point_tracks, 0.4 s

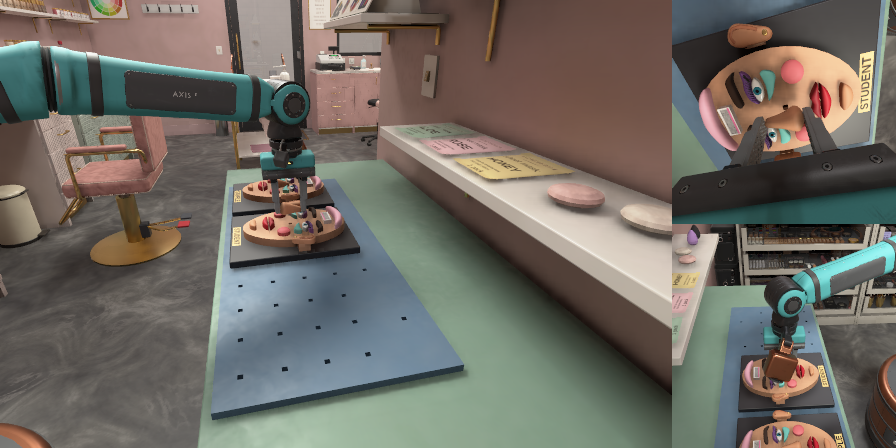R -102 -40 842, 1 90 44, -98 10 -20, 47. Camera 418, -1 -90 -43
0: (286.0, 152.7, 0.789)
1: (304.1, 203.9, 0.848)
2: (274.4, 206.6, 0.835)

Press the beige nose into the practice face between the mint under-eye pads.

0: (286.2, 158.0, 0.795)
1: (301.9, 208.8, 0.853)
2: (276.8, 211.1, 0.841)
